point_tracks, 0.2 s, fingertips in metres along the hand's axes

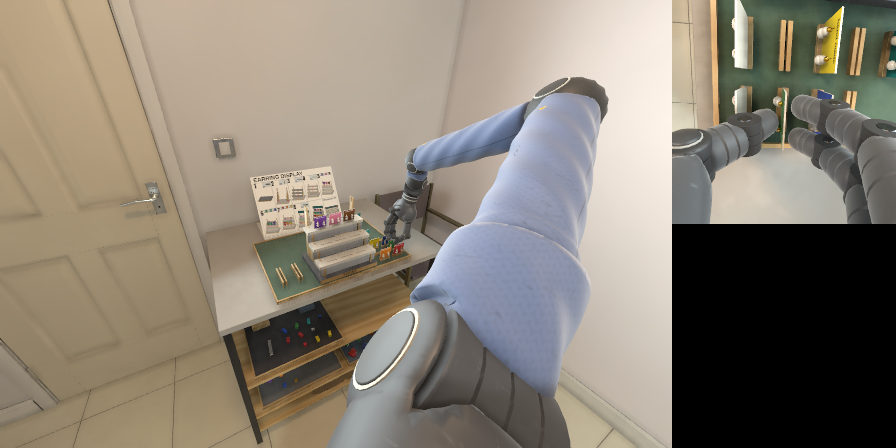R 248 59 1094, -20 84 50, -45 -53 72, 9, tips 0 -16 177, 15 15 178, -15 15 178. Base. Head -62 28. Camera 653, 0 -88 -48
0: (402.7, 212.5, 1.034)
1: (395.3, 238.8, 1.083)
2: (391.2, 234.9, 1.104)
3 thumb: (0.000, -0.016, 0.177)
4 index: (0.015, 0.015, 0.178)
5 middle: (-0.015, 0.015, 0.178)
base: (0.000, 0.000, 0.000)
head: (-1.083, 0.495)

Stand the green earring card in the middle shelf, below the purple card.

0: (402.0, 214.1, 1.037)
1: (394.7, 240.3, 1.086)
2: (390.5, 236.4, 1.107)
3 thumb: (0.000, -0.017, 0.177)
head: (-1.082, 0.495)
